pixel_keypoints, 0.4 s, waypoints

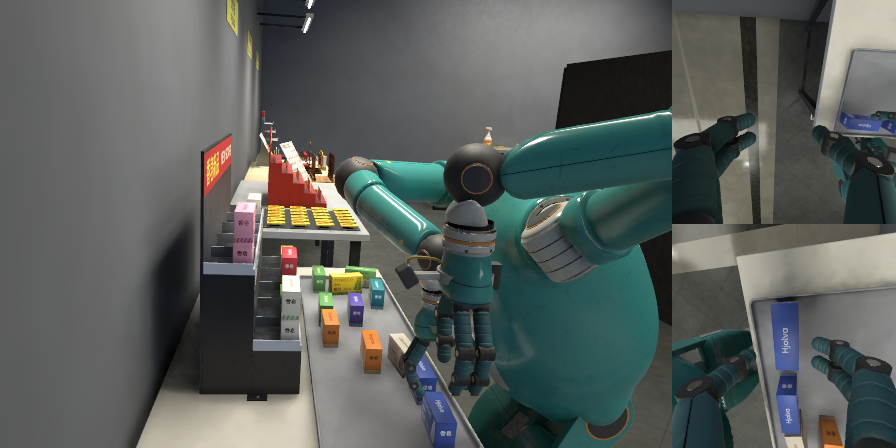R 184 281 943, 5 97 22, -100 7 -6, 61, tips 0 -40 146, 12 38 147, -12 39 147. L 145 174 653, -6 98 21, -11 -22 97, 62, tips 0 40 145, 12 -39 146, -12 -39 146. Base. Camera 1293, 6 -97 -21

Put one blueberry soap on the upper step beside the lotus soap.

R601671506620762506583766507t500509500i500492500m500492500 L627569498606686502628736495t500499501i500501501m500501501 B499500500
